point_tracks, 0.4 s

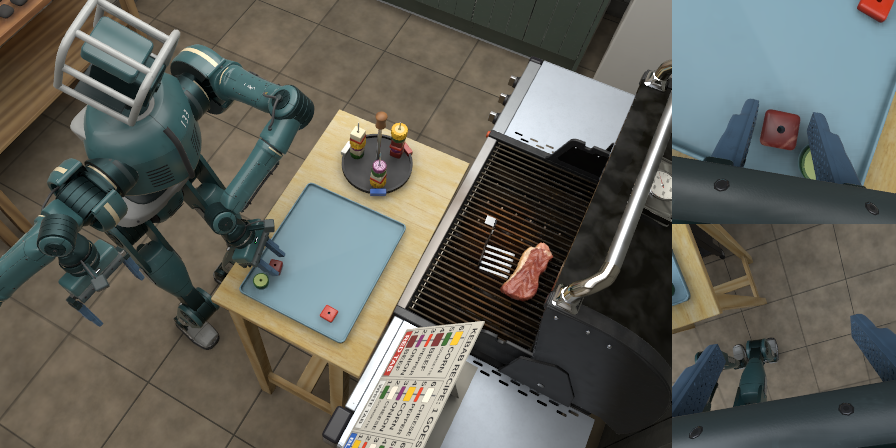R -443 148 1257, 24 61 75, -56 72 -41, 110. L -150 97 1558, 55 53 64, -26 84 -47, 44. Base. Camera 1453, 0 -49 -87
0: (84.1, 262.4, 1.167)
1: (138.4, 271.8, 1.284)
2: (93.5, 321.3, 1.230)
10: (244.4, 237.1, 1.481)
11: (271.4, 272.8, 1.543)
12: (279.2, 250.7, 1.573)
base: (0.000, 0.000, 0.000)

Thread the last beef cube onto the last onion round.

0: (84.1, 262.5, 1.166)
1: (138.4, 271.9, 1.283)
2: (93.5, 321.3, 1.230)
10: (245.2, 240.0, 1.494)
11: (272.0, 275.3, 1.556)
12: (279.6, 253.3, 1.586)
